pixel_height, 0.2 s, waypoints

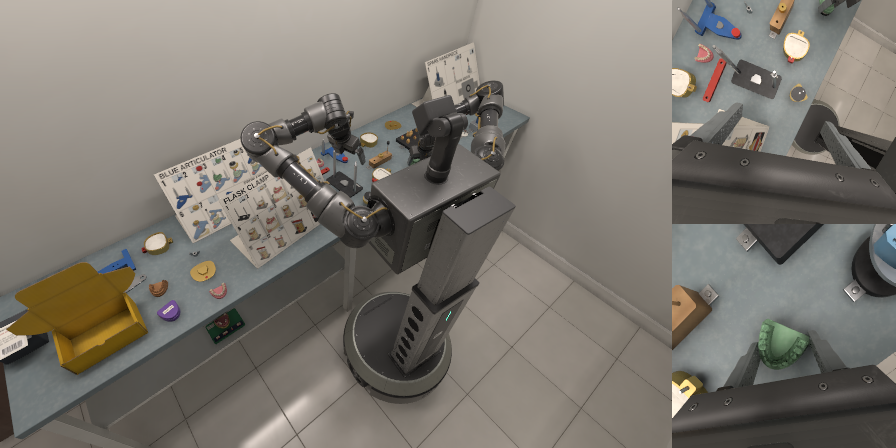R 391 1073 1319, -6 93 37, 99 0 17, 66. L 51 817 1045, 25 91 32, 79 0 -61, 110. Base. Camera 1102, 0 76 65, 100 0 0

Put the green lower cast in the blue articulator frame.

R416158045500499500491 L349154285 B500500500
